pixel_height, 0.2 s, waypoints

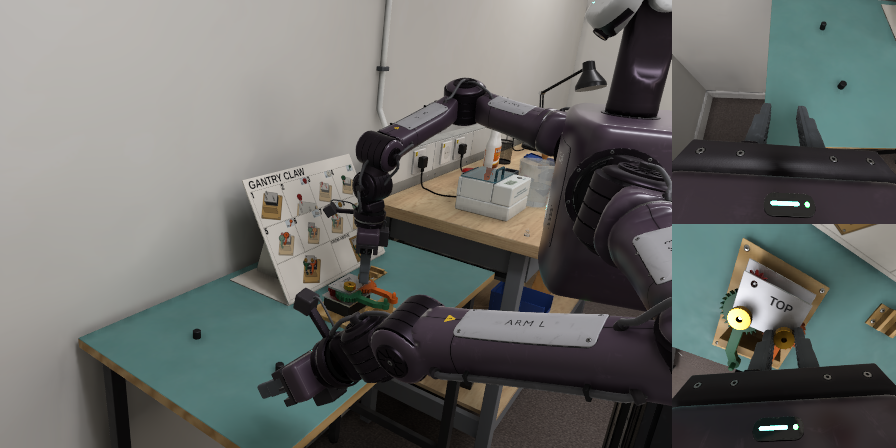R 95 517 1088, 0 100 0, 8 0 100, 25. L -54 489 650, -59 65 48, 63 0 78, 32. Base. Camera 604, 2 35 94, 100 -6 0

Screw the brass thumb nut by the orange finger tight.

R364274087500607500488 L276382115500501500500 B500500500
